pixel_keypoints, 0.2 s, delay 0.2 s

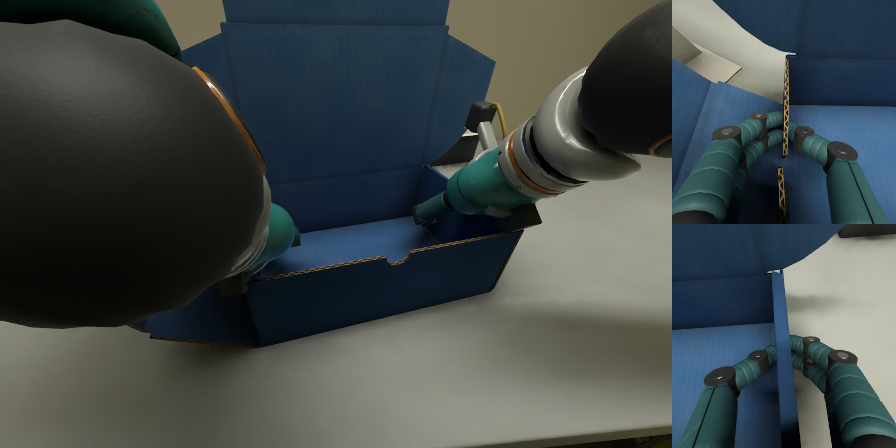R 140 -8 347, -11 27 96, 98 -15 16, 6, tips 0 -13 145, 12 10 147, -12 10 147. L -94 25 299, -16 15 98, 98 -13 18, 0, tips 0 7 144, 12 -7 145, -12 -7 147. Base. Head -7 35. Camera 1043, 0 -82 -57

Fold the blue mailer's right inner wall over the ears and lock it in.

R661453528592502522605499519t500504499i500494498m500496499 L398538539429542524411546524t500479488i500517492m500521489 B500500500
